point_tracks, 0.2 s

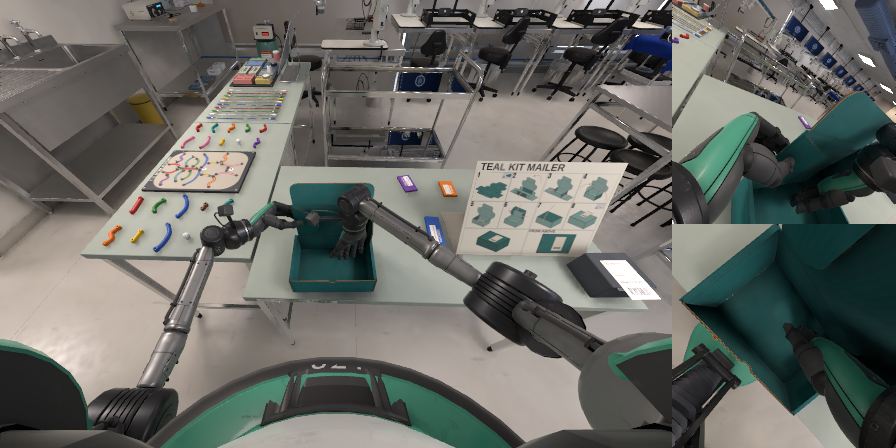R 45 134 626, 18 98 7, -17 -4 98, 30, tips 56 104 75, 27 143 97, 5 153 102, -18 145 98, -40 123 85. L -101 -13 632, 95 19 25, 1 78 -63, 3, tips 16 -35 122, 21 -52 125, 5 -54 124, -12 -60 121, -28 -52 109. Base. Head 0 50. Camera 1428, 0 -63 -78
0: (343.4, 228.8, 0.618)
1: (353.2, 273.1, 0.602)
2: (348.9, 268.7, 0.651)
3: (0.056, 0.104, 0.075)
4: (0.027, 0.143, 0.097)
5: (0.005, 0.153, 0.102)
6: (-0.018, 0.145, 0.098)
7: (-0.040, 0.123, 0.085)
10: (255.0, 209.8, 0.602)
11: (298.8, 221.7, 0.625)
12: (299.5, 215.3, 0.640)
13: (0.016, -0.035, 0.122)
14: (0.021, -0.052, 0.125)
15: (0.005, -0.054, 0.124)
16: (-0.012, -0.060, 0.121)
17: (-0.028, -0.052, 0.109)
base: (0.000, 0.000, 0.000)
head: (-0.001, 0.873)

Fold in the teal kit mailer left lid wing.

0: (343.6, 231.0, 0.629)
1: (353.9, 274.8, 0.605)
2: (349.3, 271.1, 0.657)
3: (0.056, 0.104, 0.074)
5: (0.009, 0.158, 0.096)
10: (255.2, 210.2, 0.604)
11: (298.9, 221.7, 0.628)
12: (299.5, 216.2, 0.640)
13: (0.017, -0.049, 0.118)
14: (0.020, -0.037, 0.119)
15: (0.005, -0.043, 0.120)
17: (-0.028, -0.049, 0.109)
